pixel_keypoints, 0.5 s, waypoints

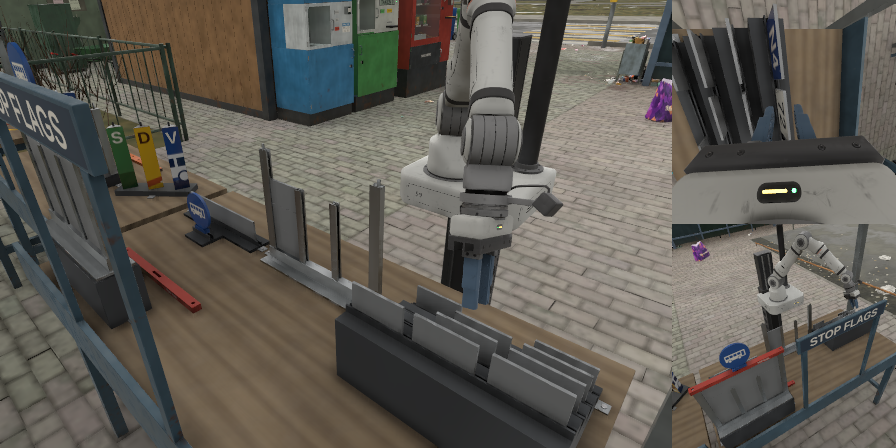R 204 107 625, -5 99 12, -67 6 -74, 28. Base. Camera 1415, -3 -88 -48

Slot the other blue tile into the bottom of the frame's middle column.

R724581307711679388698710390 B500500500
